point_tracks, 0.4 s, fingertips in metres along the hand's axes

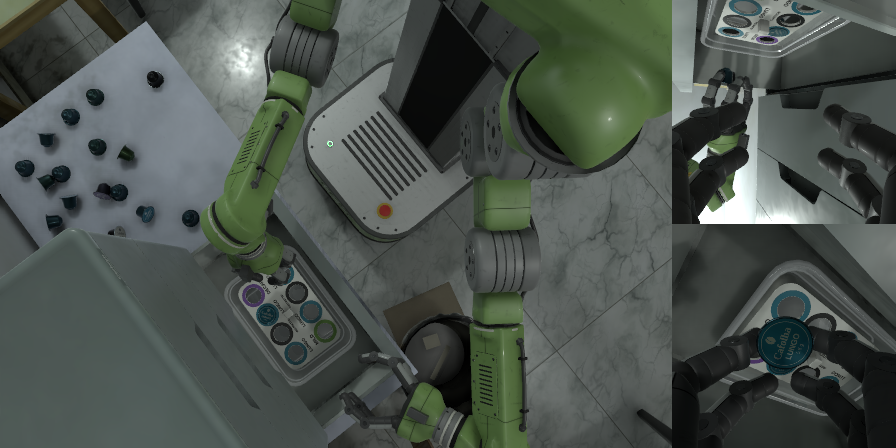R -126 84 1106, 9 35 93, 97 19 -17, 23, tips 18 -19 147, 18 20 147, -18 12 145, -18 -12 145. L 40 264 1016, -84 -37 39, -43 90 -7, 54, tips 19 35 147, 18 -34 147, -18 -35 147, -18 35 147. Base. Camera 1230, 0 -8 -100
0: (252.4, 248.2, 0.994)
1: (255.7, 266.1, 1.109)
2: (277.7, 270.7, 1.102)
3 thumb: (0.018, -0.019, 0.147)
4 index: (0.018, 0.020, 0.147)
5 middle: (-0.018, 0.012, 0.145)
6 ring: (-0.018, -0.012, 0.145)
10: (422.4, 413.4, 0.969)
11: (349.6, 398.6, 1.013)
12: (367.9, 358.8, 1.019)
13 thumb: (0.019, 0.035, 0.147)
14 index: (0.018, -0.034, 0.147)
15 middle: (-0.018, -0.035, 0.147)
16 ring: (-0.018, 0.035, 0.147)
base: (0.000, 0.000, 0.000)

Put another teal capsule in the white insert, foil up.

0: (262.0, 278.4, 1.000)
1: (265.9, 276.2, 1.121)
2: (279.7, 281.2, 1.119)
3 thumb: (0.018, -0.013, 0.145)
4 index: (0.018, 0.011, 0.145)
10: (422.3, 413.4, 0.969)
11: (349.4, 398.8, 1.013)
12: (367.8, 358.7, 1.019)
14 index: (0.018, -0.035, 0.147)
